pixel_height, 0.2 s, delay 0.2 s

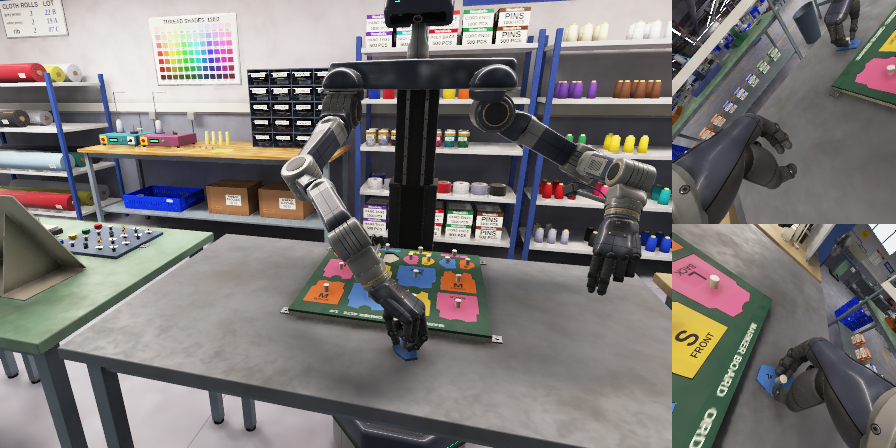R 132 492 694, 0 100 0, 91 0 -42, 14, tips 15 32 124, 24 62 125, 6 61 125, -10 40 66, -22 39 60. L 536 396 747, 0 100 0, 57 0 82, 22, tips 15 -28 125, 24 -65 125, 6 -66 126, -10 -40 66, -22 -39 59. Base. Camera 513, 0 33 94, 100 1 0

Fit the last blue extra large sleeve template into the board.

R403340020500500500488t500505500i500493500m500492500r500500500l501500500 L596283116500500500499t500500500i500500500m500500500r500500500l500500500
